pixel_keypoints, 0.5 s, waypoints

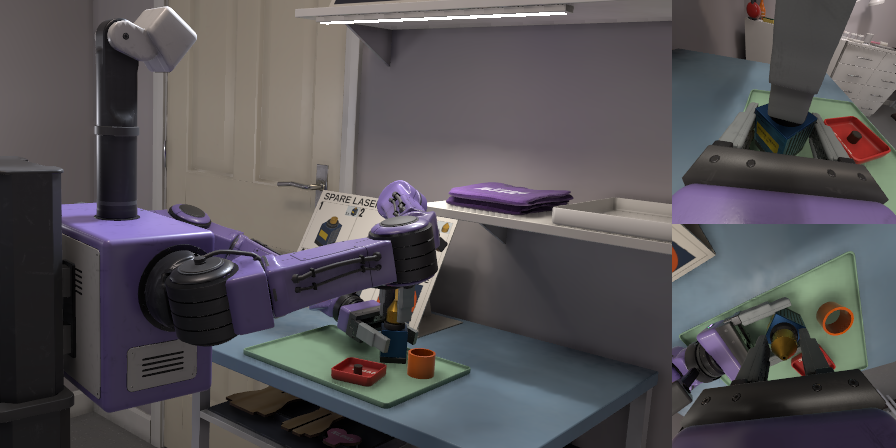R 115 170 1471, -5 99 16, 56 16 -81, 43. L 118 223 1472, 66 34 -67, -73 8 -68, 70. Base. Camera 499, 5 -99 -16

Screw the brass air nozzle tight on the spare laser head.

R562539499560626496556634504 L518631499546677502574665498 B500500500
